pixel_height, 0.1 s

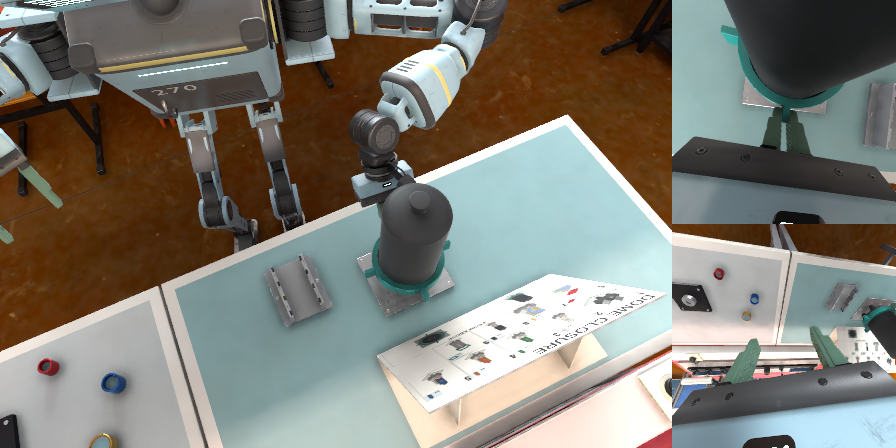R -475 592 334, 30 91 -30, 71 0 71, 70. L 72 877 461, 17 89 -43, -94 1 -34, 9. Base. Camera 951, -4 88 46, 100 5 0

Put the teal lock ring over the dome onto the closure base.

R028216359 L396221074500515500491
